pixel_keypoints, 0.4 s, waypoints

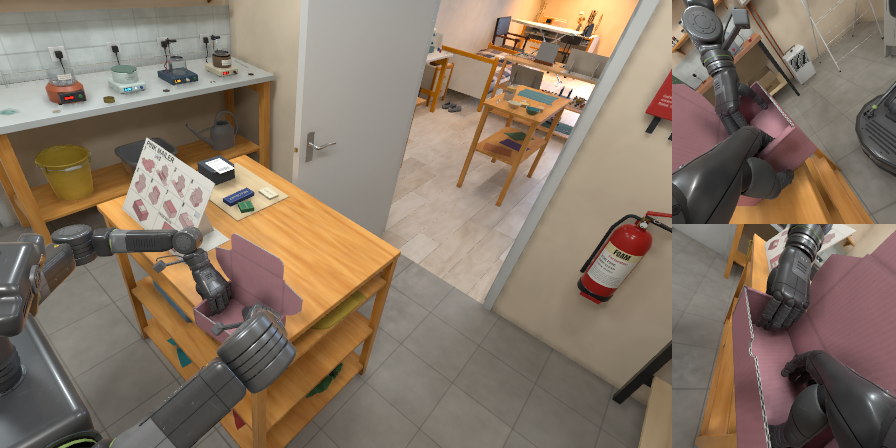R -243 318 1097, -11 78 61, -30 -62 73, 71, tips 15 2 124, 21 88 125, 4 89 125, -13 89 122, -28 91 108. L -377 255 1153, -11 79 60, -75 -47 47, 3, tips 16 -43 123, 21 -62 126, 5 -61 125, -12 -58 121, -28 -57 109. Base. Camera 1807, 11 -79 -60

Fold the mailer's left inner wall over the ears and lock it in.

R414628504417687507413651501t500503501i500500500m500500500r500500500 L371582499372618501378628497t500502501i500499500m499500500r499500500l500500500 B500500500
